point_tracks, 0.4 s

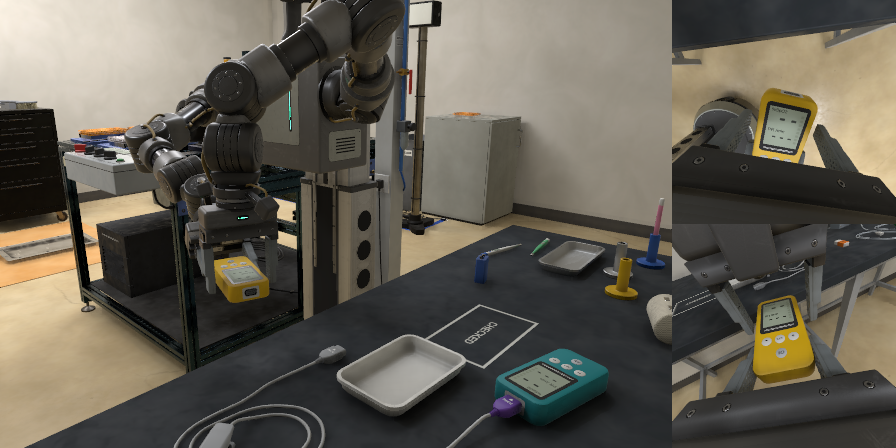R -172 85 856, 40 65 -65, -90 13 -43, 65. L -149 87 808, 0 96 27, -89 12 -43, 86. Camera 352, 0 -96 -28
0: (214.8, 227.2, 0.934)
1: (256.8, 269.8, 0.874)
2: (207.2, 278.3, 0.838)
10: (236.7, 204.5, 0.775)
11: (207.1, 284.2, 0.785)
12: (272.6, 272.7, 0.831)

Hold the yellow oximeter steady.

0: (214.7, 227.0, 0.935)
1: (253.9, 269.8, 0.873)
2: (210.2, 277.3, 0.841)
10: (236.9, 190.0, 0.767)
11: (207.0, 270.6, 0.777)
12: (273.3, 259.9, 0.822)
